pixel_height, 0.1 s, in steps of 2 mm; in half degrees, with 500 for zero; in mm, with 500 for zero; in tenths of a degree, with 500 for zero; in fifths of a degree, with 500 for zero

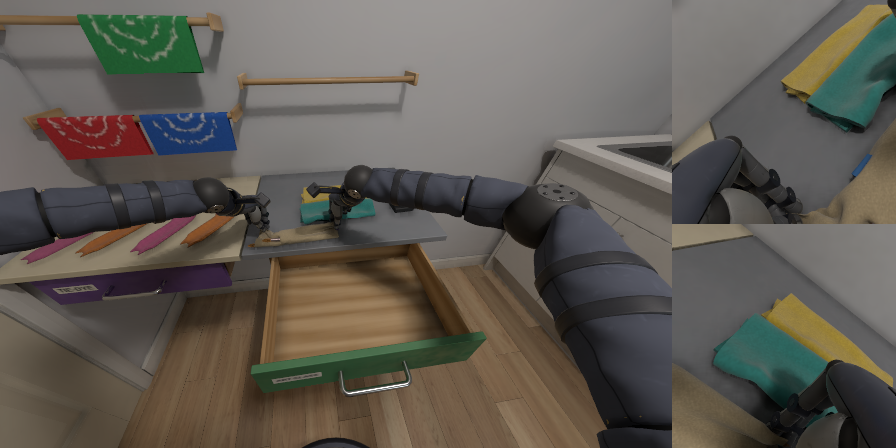R -3 431 538, -9 100 -1, -24 -1 97, 0, tips 14 34 125, 24 51 126, 6 48 126, -10 41 60, -21 40 55. L -214 425 514, 8 99 10, -13 11 -99, 0, tips 15 -39 125, 22 -51 126, 4 -51 125, -13 -60 121, -28 -49 109. Base. Head 0 39. Camera 1257, 0 63 78, 100 0 0

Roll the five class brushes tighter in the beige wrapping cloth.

R334221412499501500499t501509498i498495499m500499498r500500500l500500500 L264225414500500500500t501484495i498510496m500504498r500500500l500500500 B500500500
